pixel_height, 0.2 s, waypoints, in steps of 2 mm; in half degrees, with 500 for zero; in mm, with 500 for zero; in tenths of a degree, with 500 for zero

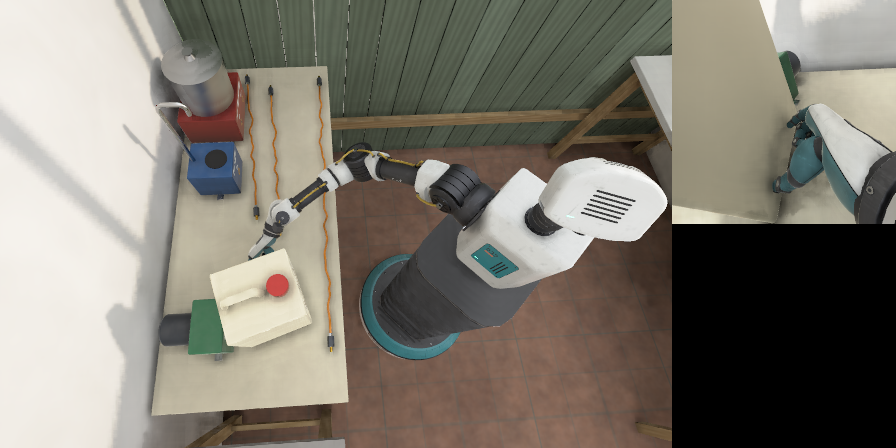R -220 1141 249, 24 58 -78, -96 0 -30, 61, tips 1 -6 122, 11 96 124, 6 43 74, -10 40 66, -21 39 59. Base. Camera 2021, 2 93 36, 100 -2 0

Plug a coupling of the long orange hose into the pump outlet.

R268287440498501500485t523508503i505497502m500500499r500500499l500500500 B500501502
